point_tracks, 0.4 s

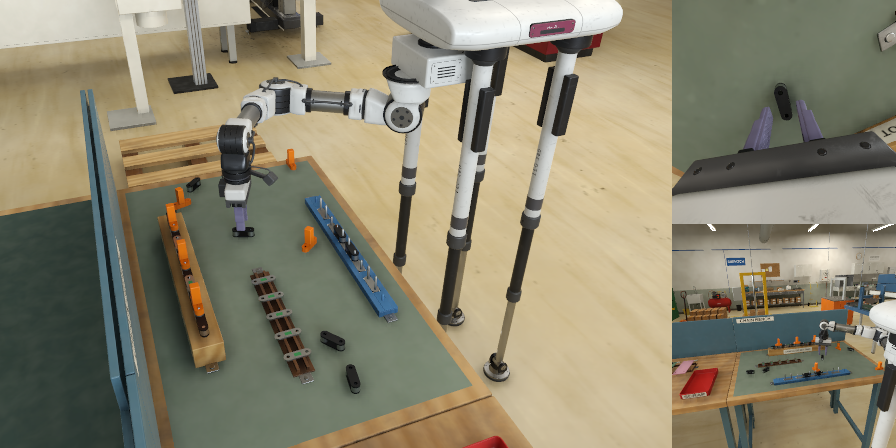R -234 -8 1475, 0 82 57, 0 57 -82, 34. Base. Camera 1738, 1 -82 -57
0: (236.6, 178.0, 1.408)
1: (242.4, 213.8, 1.498)
2: (239.4, 226.0, 1.453)
base: (0.000, 0.000, 0.000)

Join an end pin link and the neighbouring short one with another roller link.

0: (237.9, 187.1, 1.422)
1: (243.6, 222.0, 1.512)
2: (240.7, 234.4, 1.467)
